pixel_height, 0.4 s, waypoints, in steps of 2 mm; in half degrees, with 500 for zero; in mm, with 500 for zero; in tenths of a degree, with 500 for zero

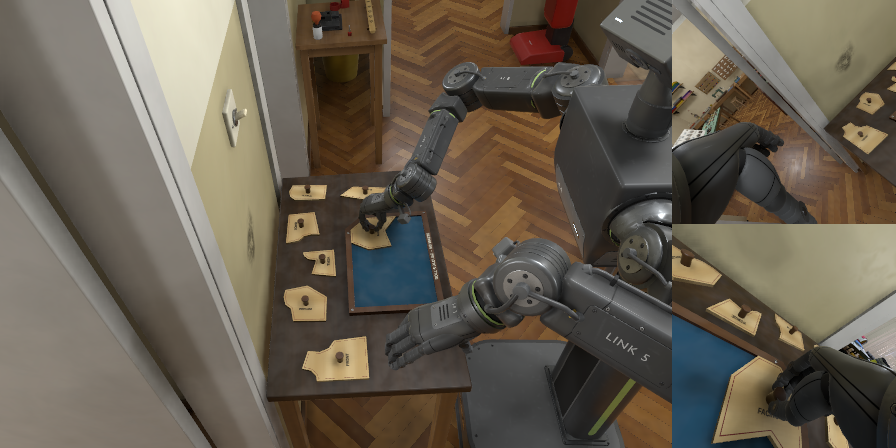R 30 974 897, -5 100 4, -95 -6 31, 8, tips 13 27 105, 20 49 106, 5 45 105, -8 34 54, -18 33 48. L 87 631 354, 0 100 0, 100 0 -5, 81, tips 13 10 103, 18 -89 104, 3 -90 105, -11 -90 102, -24 -88 86. Base. Camera 1806, -5 73 68, 100 6 0

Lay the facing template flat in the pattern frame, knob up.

R371226415500500500503t500498500i500502500m500501500r500500501l500500500 L429346588500500500500 B500500500
